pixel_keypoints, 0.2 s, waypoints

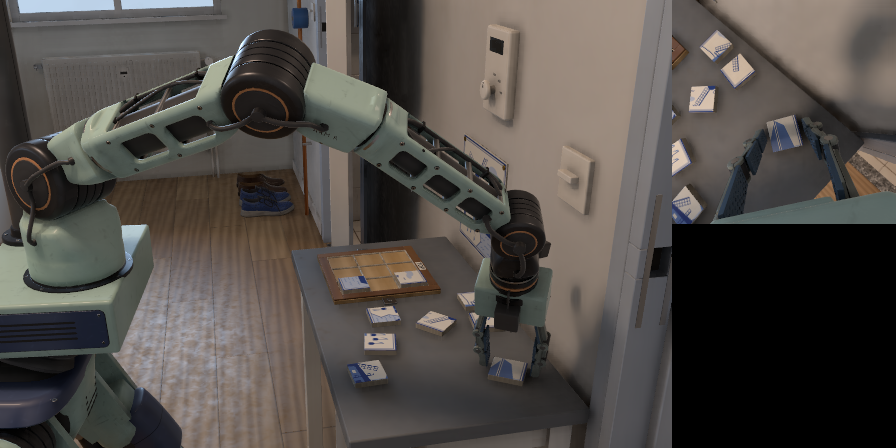R 264 202 1073, 14 72 68, 93 15 -35, 64. Base. Camera 631, -2 -93 -38

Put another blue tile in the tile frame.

R673625501644691501700709501 B500500500
